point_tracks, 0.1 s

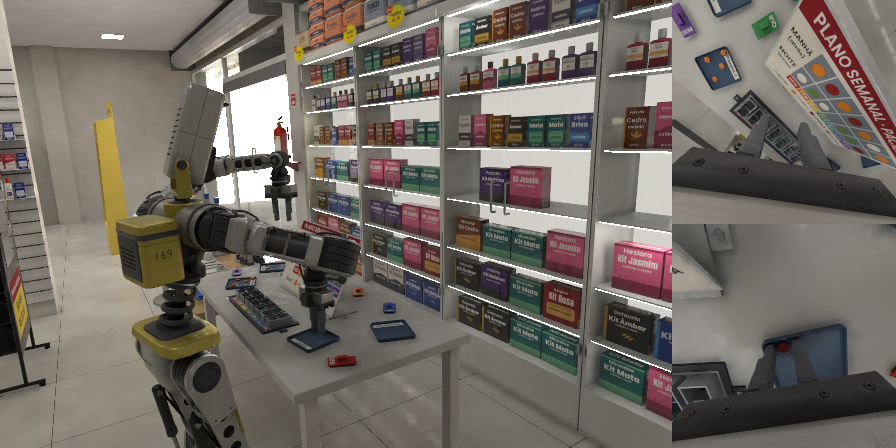R -52 306 1346, 5 98 20, 63 12 -77, 24. L -192 -24 1661, 5 98 21, 91 4 -42, 40. Base. Camera 589, -5 -98 -20
0: (315.0, 288.2, 1.322)
1: (313.0, 324.8, 1.363)
2: (322.0, 329.3, 1.330)
10: (279.4, 183.6, 1.636)
11: (289.1, 216.8, 1.648)
12: (274.9, 216.2, 1.674)
base: (0.000, 0.000, 0.000)

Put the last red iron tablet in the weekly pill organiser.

0: (315.0, 287.9, 1.322)
1: (313.3, 324.7, 1.362)
2: (321.7, 328.8, 1.331)
10: (279.4, 183.6, 1.637)
11: (289.1, 216.8, 1.649)
12: (274.9, 216.3, 1.674)
